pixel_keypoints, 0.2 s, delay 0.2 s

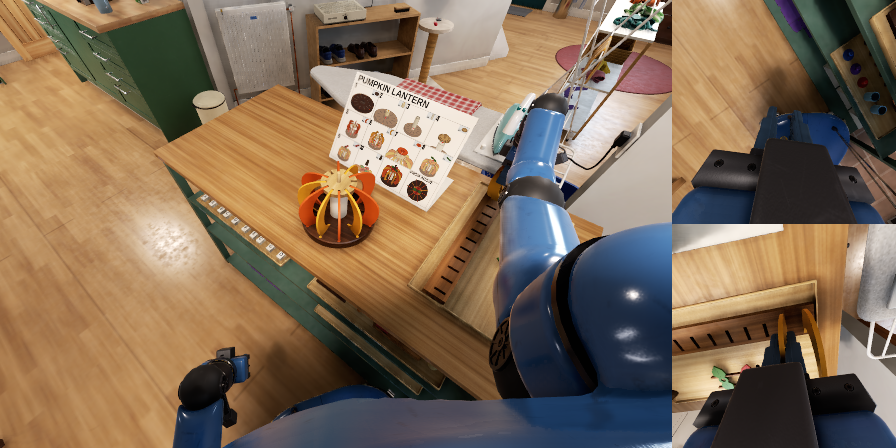R 506 -136 845, 1 61 79, 63 -62 47, 10. L -252 356 724, -5 26 96, 99 -10 8, 22. Base. Camera 1561, 0 -60 -80

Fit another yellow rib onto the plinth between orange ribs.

R692367466669422473671417468 L387720500 B500500500
